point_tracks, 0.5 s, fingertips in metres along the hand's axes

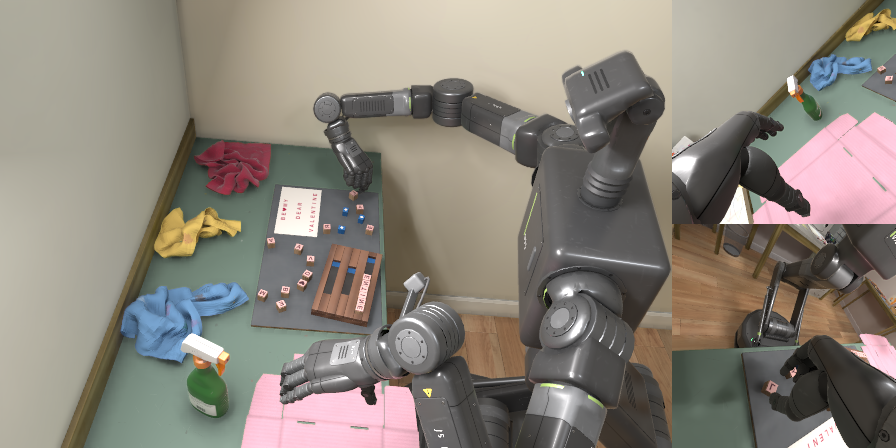R 52 -103 1482, -8 71 70, 74 51 -44, 15, tips 15 25 124, 15 68 125, 7 43 74, -10 41 66, -22 39 60. L -7 239 812, -8 71 70, 97 21 -10, 96, tips 15 12 123, 21 -106 124, 4 -106 125, -13 -107 122, -28 -104 102. Base. Camera 1014, 8 -71 -70
0: (359.4, 147.6, 1.399)
1: (349.4, 181.0, 1.490)
2: (359.5, 187.4, 1.474)
3 thumb: (0.015, 0.025, 0.124)
4 index: (0.015, 0.068, 0.125)
5 middle: (0.007, 0.043, 0.074)
6 ring: (-0.010, 0.041, 0.066)
7 little: (-0.022, 0.039, 0.060)
10: (336.6, 340.9, 0.728)
11: (369.3, 396.9, 0.806)
12: (291.6, 378.0, 0.818)
13 thumb: (0.015, 0.012, 0.123)
14 index: (0.021, -0.106, 0.124)
15 middle: (0.004, -0.106, 0.125)
16 ring: (-0.013, -0.107, 0.122)
17 little: (-0.028, -0.104, 0.102)
base: (0.000, 0.000, 0.000)

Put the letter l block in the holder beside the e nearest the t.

0: (358.1, 154.6, 1.413)
1: (348.4, 187.0, 1.505)
2: (358.4, 193.4, 1.489)
10: (336.6, 340.9, 0.728)
11: (369.2, 397.0, 0.806)
12: (291.5, 378.0, 0.818)
